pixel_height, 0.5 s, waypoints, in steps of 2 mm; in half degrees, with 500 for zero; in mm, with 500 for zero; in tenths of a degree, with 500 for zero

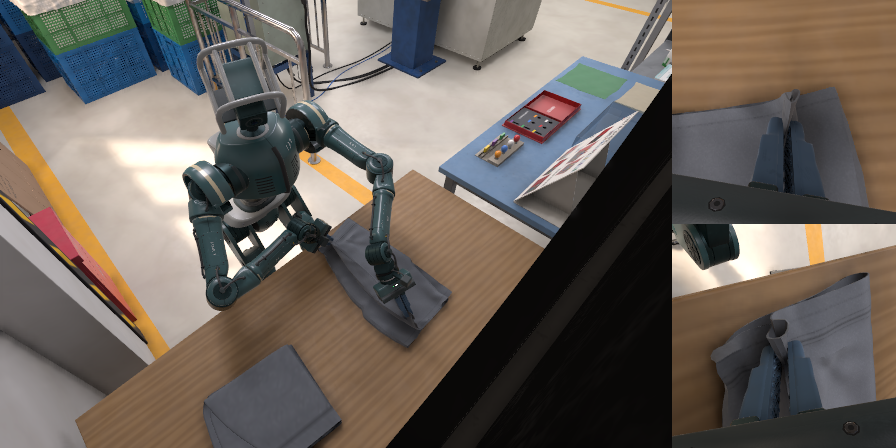R -79 1102 858, 39 82 41, 57 -57 59, 9. L 163 1065 549, 41 77 -48, -87 17 -46, 4. Base. Camera 1945, -4 76 65, 100 5 0

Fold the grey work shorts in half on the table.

R330234430496500504499 L416294461502493506498 B500500500
